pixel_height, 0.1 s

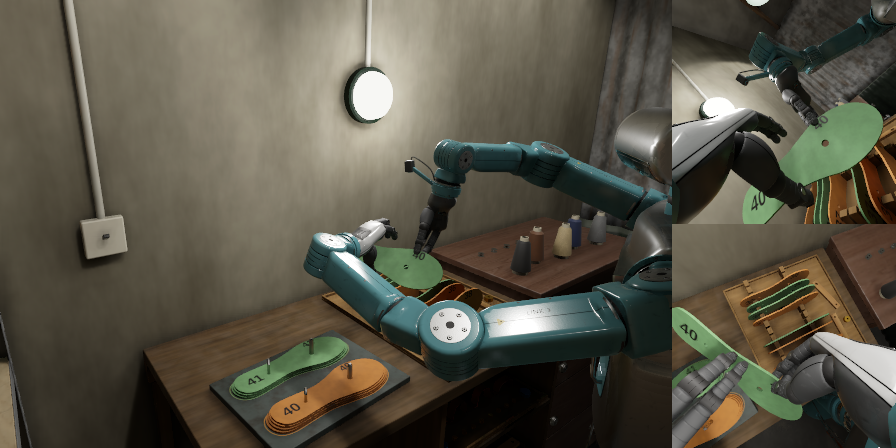R 187 377 991, -46 72 -52, 31 68 66, 0, tips 15 40 124, 23 54 126, 7 54 124. L 104 381 981, 34 70 63, -42 71 -56, 85, tips 15 3 124, 24 -97 125, 7 -96 125. Base. Camera 614, 0 30 95, 100 0 0

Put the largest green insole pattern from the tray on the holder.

R417250237t502515494i498491496m499495498 L381254230500499500495t500497500i500502500m500501500 B500500500
